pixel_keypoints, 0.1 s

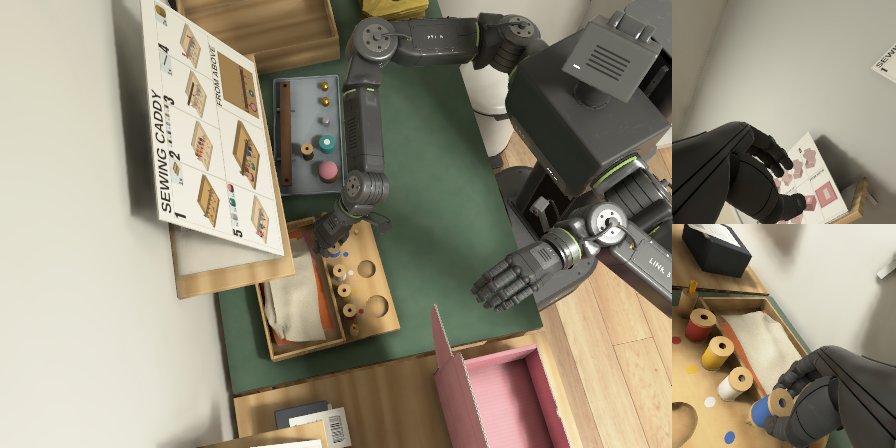R -6 51 1445, 4 36 93, -83 53 -16, 19, tips 12 23 104, 19 55 106, 5 54 105, -9 36 47, -18 35 43. L 222 100 989, -69 62 38, 49 2 87, 26, tips 13 -20 104, 18 -59 105, 4 -59 105, -11 -60 102, -23 -61 92. Base. Camera 1458, -4 -36 -93

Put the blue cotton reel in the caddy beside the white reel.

R494505504501530503492538505t502521493i498485495m500492497r500500500l501499501 L709525500650596498640599502t500500500i500500500m500500500r500501499l500500500 B500500500
